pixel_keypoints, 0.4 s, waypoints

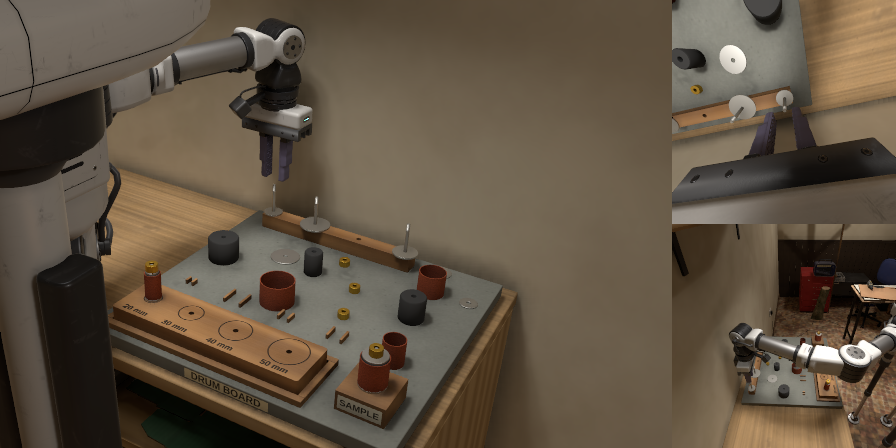R -105 -92 1303, -7 89 46, -88 -27 39, 24. Base. Camera 1455, 7 -89 -46

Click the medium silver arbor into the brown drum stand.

R439363519448464518427455518 B500500500
